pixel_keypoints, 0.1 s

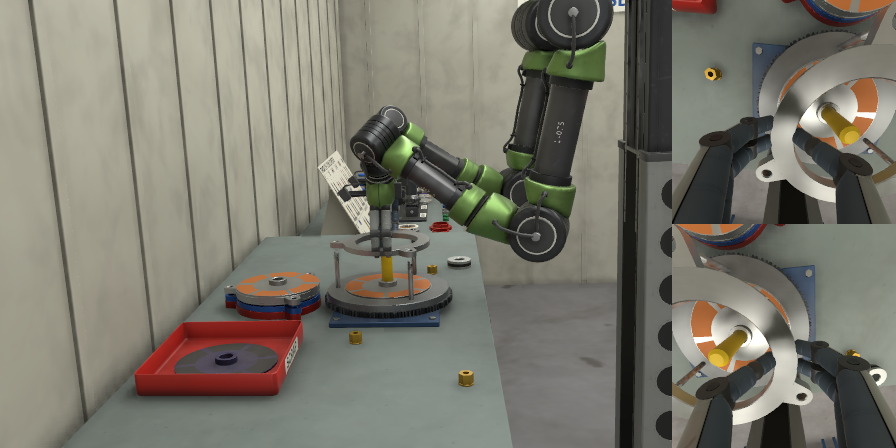R 118 15 1728, 6 97 23, 14 -24 96, 16, tips 0 -16 144, 12 18 146, -12 17 146. L 96 49 1578, 5 98 17, 14 -18 97, 16, tips 0 16 144, 12 -17 147, -12 -17 146. Base. Camera 519, -6 -98 -20

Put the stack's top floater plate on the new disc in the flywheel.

R549432501551513505552509497t500530484i500471485m500473487 L544450501546535496546538505t500471485i500528486m500528486 B500500500
